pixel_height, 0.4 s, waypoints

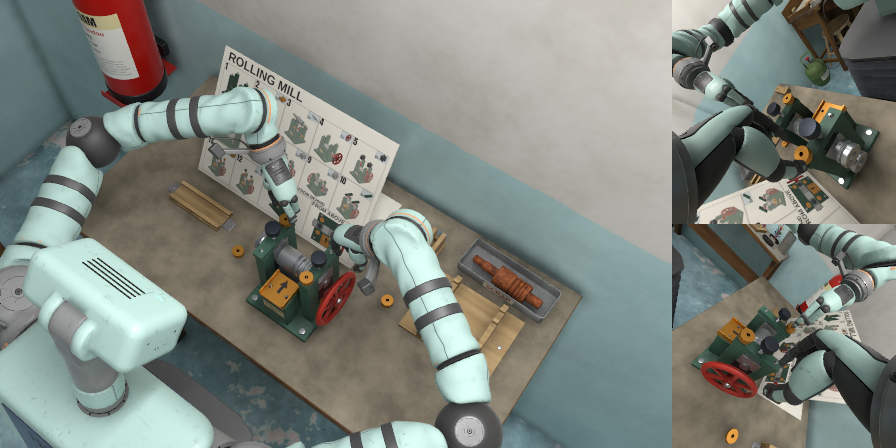R 10 1110 579, -1 100 0, -71 -1 70, 19, tips 13 17 104, 12 62 106, 5 36 62. L -105 1118 684, 0 100 0, -58 0 82, 22, tips 15 -16 104, 13 -64 105, 5 -37 59. Base. Camera 1335, -1 86 51, 100 1 0

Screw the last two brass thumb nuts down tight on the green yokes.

R382263182501487499501t500500500i500500500m500500500 L251202222500480500501t498500500i500500500m500500502 B500500500
